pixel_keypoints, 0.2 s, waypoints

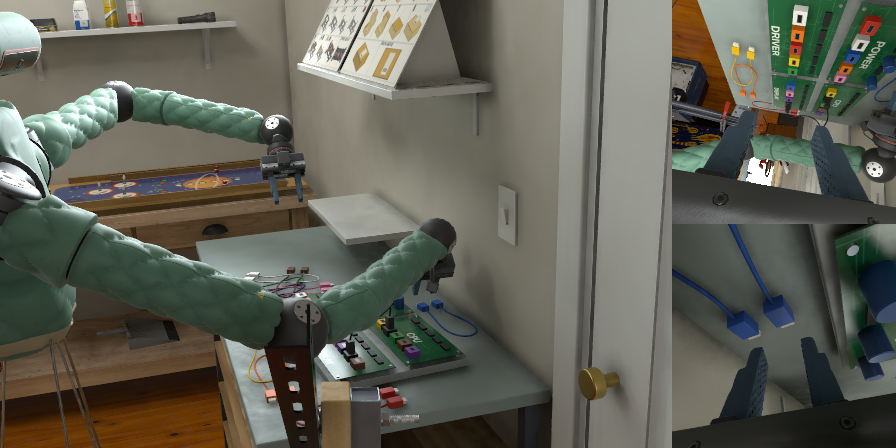R 216 160 1886, -5 62 78, -98 10 -14, 31. L -121 -66 1942, 18 87 -47, 98 -10 17, 50. Base. Camera 745, -5 -96 -28

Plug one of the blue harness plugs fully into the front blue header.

R593559501596599501576603501 L445401500 B500500500
